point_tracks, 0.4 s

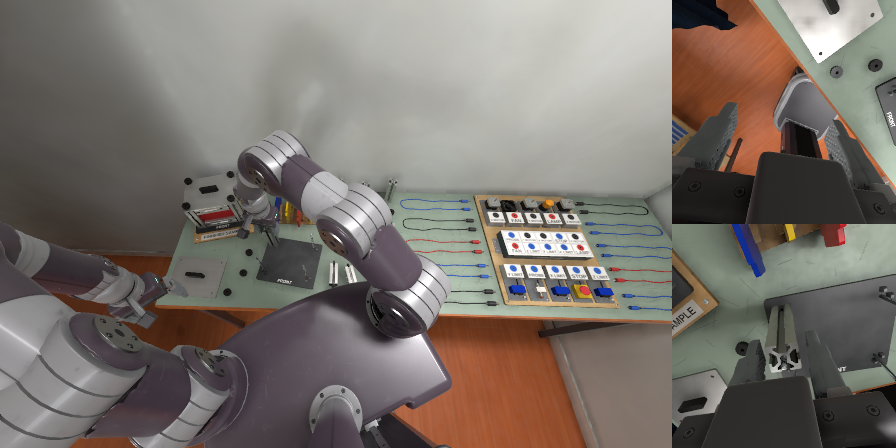R -228 20 871, 0 49 87, 98 16 -9, 44. L -440 204 653, -1 49 87, 79 -53 31, 94. Base. Camera 885, 0 -49 -87
0: (258.5, 210.1, 0.766)
1: (258.7, 227.5, 0.873)
2: (276.9, 230.5, 0.868)
10: (129.2, 291.0, 0.548)
11: (183.6, 289.7, 0.670)
12: (138.8, 317.7, 0.635)
base: (0.000, 0.000, 0.000)

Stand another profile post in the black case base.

0: (262.9, 197.5, 0.739)
1: (261.1, 217.0, 0.846)
2: (282.5, 220.0, 0.841)
